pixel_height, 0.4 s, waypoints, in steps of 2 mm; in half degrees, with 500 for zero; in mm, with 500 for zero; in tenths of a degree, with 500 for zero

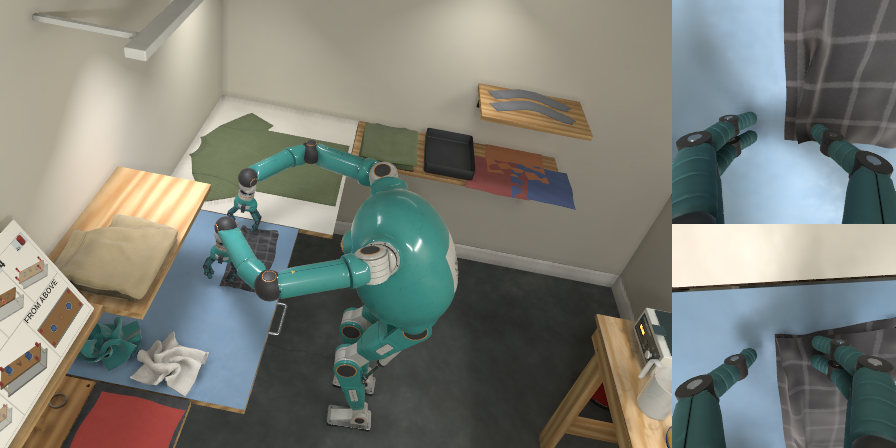R -167 1524 1740, -4 100 1, 99 4 -14, 60, tips 0 -39 145, 12 38 146, -12 38 146. L -211 1523 1456, -6 100 1, 99 6 -15, 60, tips 0 39 145, 12 -38 147, -12 -38 147. Base. Camera 2351, 8 64 76, 99 -13 0

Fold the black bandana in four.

R250220432498541500499t500500500i500500500m500500500 L223261434503460500501t500500500i500500499m500500500
